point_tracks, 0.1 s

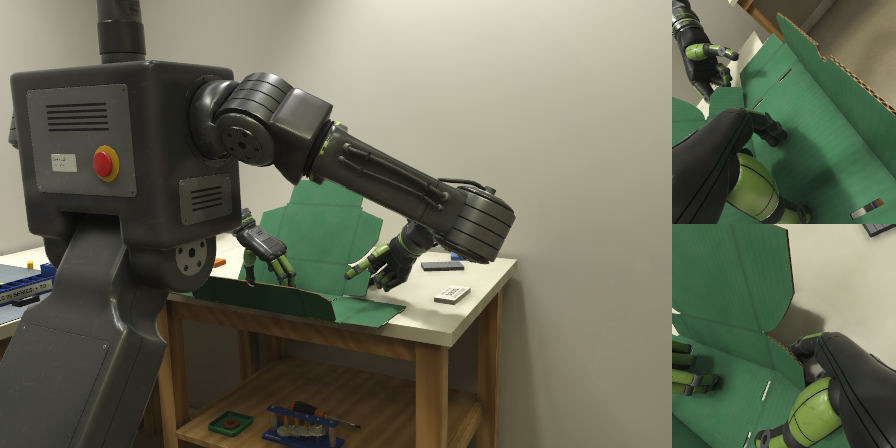R 42 113 1197, -84 54 8, 26 25 93, 81, tips 15 -1 124, 23 97 125, 6 95 125, -10 40 66, -21 39 60. L -148 141 1270, 10 95 30, -86 -7 50, 77, tips 14 -1 125, 22 -94 125, 6 -93 126, -10 -41 65, -21 -39 59. Base. Camera 1184, -3 -98 -18
0: (404.6, 246.3, 1.187)
1: (349.5, 273.4, 1.149)
2: (360.6, 281.6, 1.244)
3: (0.015, -0.001, 0.124)
4: (0.023, 0.097, 0.125)
5: (0.006, 0.095, 0.125)
6: (-0.010, 0.040, 0.066)
7: (-0.021, 0.039, 0.060)
10: (259.9, 235.5, 1.235)
11: (249.8, 284.6, 1.295)
12: (285.7, 290.0, 1.246)
13: (0.014, -0.001, 0.125)
14: (0.022, -0.094, 0.125)
15: (0.006, -0.093, 0.126)
16: (-0.010, -0.041, 0.065)
17: (-0.021, -0.039, 0.059)
base: (0.000, 0.000, 0.000)

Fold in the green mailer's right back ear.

0: (392.1, 244.5, 1.178)
1: (339.6, 277.1, 1.138)
2: (347.9, 279.5, 1.235)
4: (0.024, 0.094, 0.125)
6: (-0.010, 0.040, 0.065)
10: (259.6, 239.9, 1.236)
11: (248.5, 288.2, 1.296)
12: (284.4, 294.7, 1.248)
13: (0.015, -0.001, 0.125)
14: (0.024, -0.093, 0.126)
